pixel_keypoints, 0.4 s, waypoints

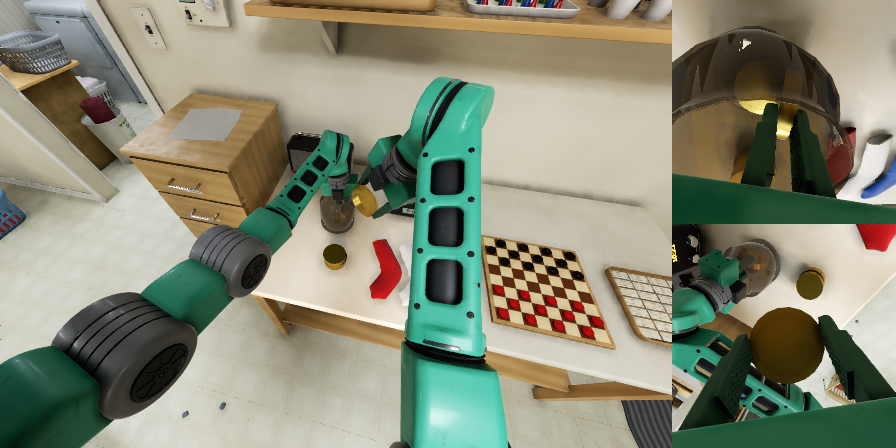R 73 -55 512, -27 30 92, 38 91 -18, 66. L 30 -48 814, 15 62 77, 97 5 -24, 14. Base. Camera 699, 0 -60 -80

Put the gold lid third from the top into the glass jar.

R560419502526437500540485504 L503438502514478499501477504 B500501500
